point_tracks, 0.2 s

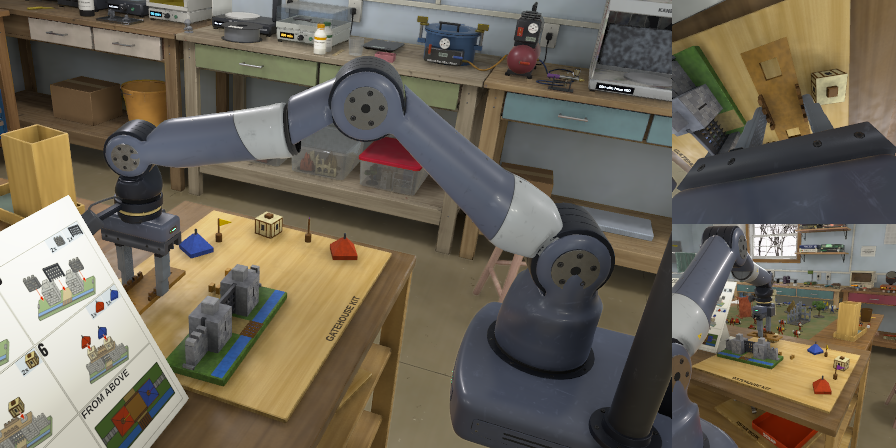R -302 92 995, -7 89 45, -94 -21 26, 52. Base. Camera 622, 7 -89 -45
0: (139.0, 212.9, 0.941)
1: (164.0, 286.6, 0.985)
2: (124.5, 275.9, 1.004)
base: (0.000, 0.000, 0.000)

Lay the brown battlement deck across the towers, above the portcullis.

0: (153.2, 191.4, 0.920)
1: (176.6, 267.0, 0.966)
2: (139.1, 257.5, 0.983)
